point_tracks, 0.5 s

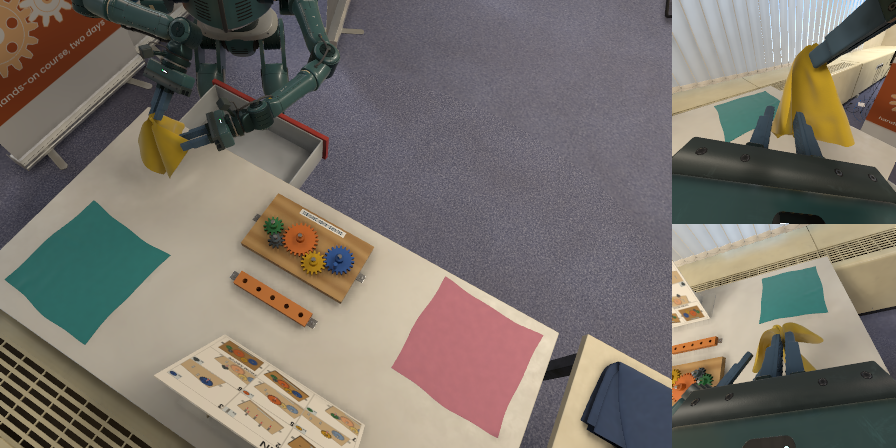R -452 -276 1077, -43 88 21, -87 -47 18, 6. L -396 -216 1126, -93 35 -9, -33 -72 61, 28. Base. Camera 1955, 6 -43 -90
0: (172.0, 67.5, 1.052)
1: (159.3, 115.2, 1.075)
2: (151.2, 110.9, 1.080)
10: (227.8, 125.6, 1.137)
11: (183.1, 135.2, 1.140)
12: (185.2, 146.2, 1.111)
base: (0.000, 0.000, 0.000)

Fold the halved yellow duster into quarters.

0: (171.9, 67.5, 1.052)
1: (159.0, 115.1, 1.075)
2: (151.4, 111.1, 1.080)
10: (226.6, 126.5, 1.137)
11: (182.1, 136.8, 1.139)
12: (184.0, 146.5, 1.113)
